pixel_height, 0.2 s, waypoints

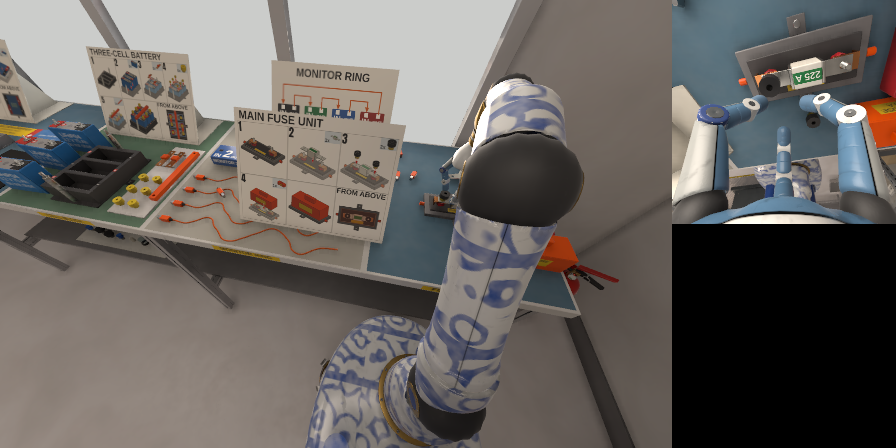R 326 448 454, 1 100 0, 58 -1 -82, 42, tips 0 -29 147, 25 14 147, -25 14 146. Base. Camera 541, 0 79 61, 100 0 0

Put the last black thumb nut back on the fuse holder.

R458196093499449500501t500499500i500500500m500501500
